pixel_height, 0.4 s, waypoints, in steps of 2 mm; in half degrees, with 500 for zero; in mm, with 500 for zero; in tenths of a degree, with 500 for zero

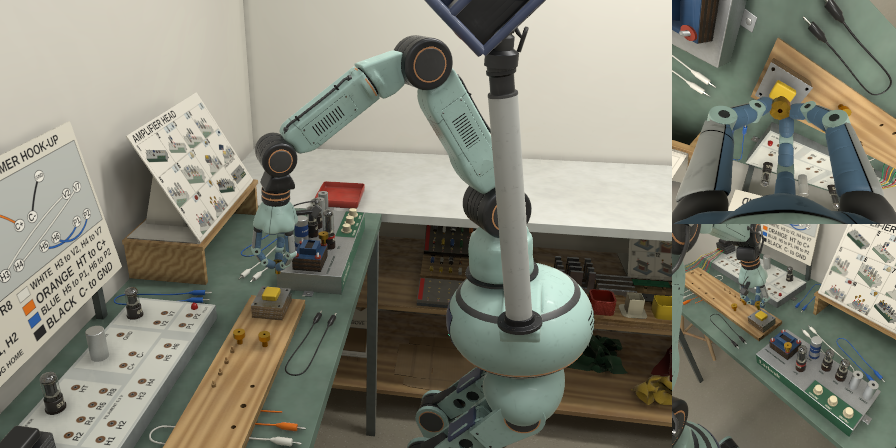R -141 670 1235, -6 100 4, -18 3 -98, 14, tips 0 -23 148, 10 9 145, -6 7 143. Base. Camera 1668, -1 42 91, 100 1 0

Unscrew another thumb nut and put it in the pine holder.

R263292484497556505486t499520491i497484495m500494498 B500500500
